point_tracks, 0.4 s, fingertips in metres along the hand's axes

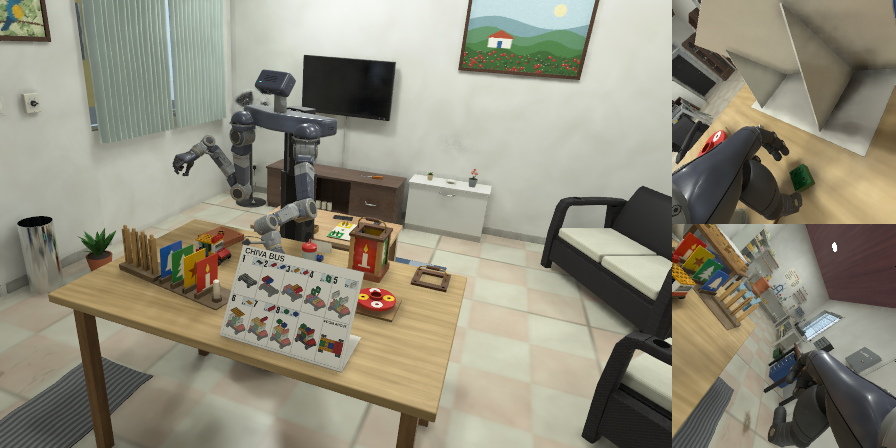R -776 -239 2277, -44 89 5, -28 -8 -96, 20, tips 16 22 107, 17 72 108, 6 43 74, -10 40 66, -21 39 59. L -209 234 1685, -7 93 36, -65 -32 69, 54, tips 15 -12 125, 24 -81 125, 6 -81 125, -10 -40 67, -21 -39 60. Base. Camera 906, 6 -93 -37
0: (189.0, 152.9, 2.270)
1: (181.1, 175.5, 2.296)
2: (176.2, 174.0, 2.257)
3 thumb: (0.016, 0.022, 0.107)
4 index: (0.017, 0.072, 0.108)
5 middle: (0.006, 0.043, 0.074)
6 ring: (-0.010, 0.040, 0.066)
7 little: (-0.021, 0.039, 0.059)
10: (278.8, 257.2, 1.641)
11: (272.3, 282.6, 1.710)
12: (283.8, 290.9, 1.659)
13 thumb: (0.015, -0.012, 0.125)
14 index: (0.024, -0.081, 0.125)
15 middle: (0.006, -0.081, 0.125)
16 ring: (-0.010, -0.040, 0.067)
17 little: (-0.021, -0.039, 0.060)
base: (0.000, 0.000, 0.000)

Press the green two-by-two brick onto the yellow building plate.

0: (188.9, 152.9, 2.270)
1: (181.1, 175.5, 2.296)
2: (176.2, 174.1, 2.257)
4 index: (0.016, 0.072, 0.108)
7 little: (-0.021, 0.039, 0.060)
10: (277.4, 263.5, 1.650)
11: (271.6, 288.7, 1.719)
12: (282.4, 296.7, 1.670)
13 thumb: (0.015, -0.015, 0.124)
14 index: (0.024, -0.079, 0.125)
15 middle: (0.006, -0.080, 0.125)
16 ring: (-0.010, -0.040, 0.065)
17 little: (-0.021, -0.039, 0.059)
